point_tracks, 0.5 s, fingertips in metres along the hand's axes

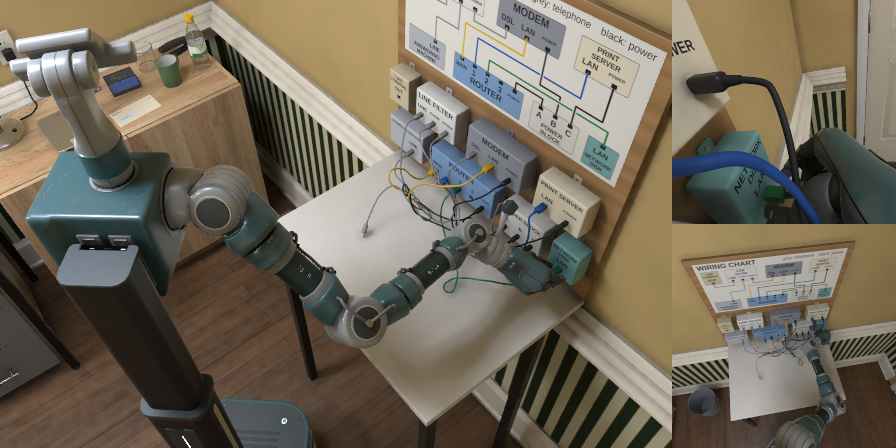R 482 106 1348, 74 13 66, 47 61 -64, 13, tips 16 26 124, 15 66 125, 7 43 68, -10 42 60, -22 41 54. Base. Camera 1248, -8 -64 -76
0: (523.9, 266.7, 1.269)
1: (547.9, 266.0, 1.358)
2: (558.4, 275.9, 1.337)
3 thumb: (0.016, 0.026, 0.124)
4 index: (0.015, 0.066, 0.125)
5 middle: (0.007, 0.043, 0.068)
6 ring: (-0.010, 0.042, 0.060)
7 little: (-0.022, 0.041, 0.054)
base: (0.000, 0.000, 0.000)

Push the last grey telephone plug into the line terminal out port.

0: (508.7, 276.3, 1.248)
1: (534.1, 275.0, 1.337)
2: (544.3, 285.0, 1.316)
3 thumb: (0.016, 0.027, 0.124)
5 middle: (0.006, 0.043, 0.072)
6 ring: (-0.010, 0.041, 0.064)
7 little: (-0.021, 0.040, 0.058)
